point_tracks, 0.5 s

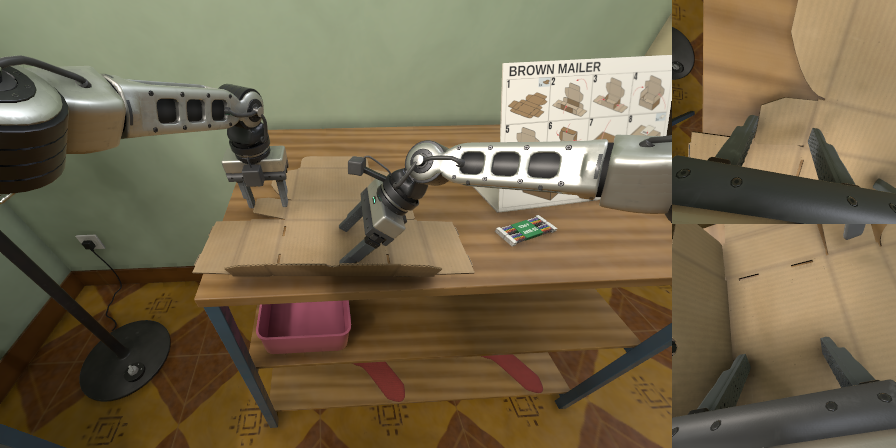R 21 35 549, -59 60 54, 0 -67 74, 85. L -146 -50 620, 4 67 74, 100 -3 -3, 61. Base. Head 0 42. Camera 410, 0 -74 -67
0: (389.6, 200.6, 0.485)
1: (346.7, 262.4, 0.510)
2: (345.0, 222.8, 0.588)
10: (252.5, 152.4, 0.531)
11: (285.6, 199.2, 0.619)
12: (248.1, 200.5, 0.622)
base: (0.000, 0.000, 0.000)
head: (-0.002, 0.733)

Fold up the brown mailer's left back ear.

0: (388.0, 207.2, 0.493)
1: (346.9, 268.1, 0.519)
2: (345.1, 228.4, 0.597)
10: (248.8, 158.0, 0.541)
11: (282.1, 203.2, 0.628)
12: (245.9, 204.8, 0.631)
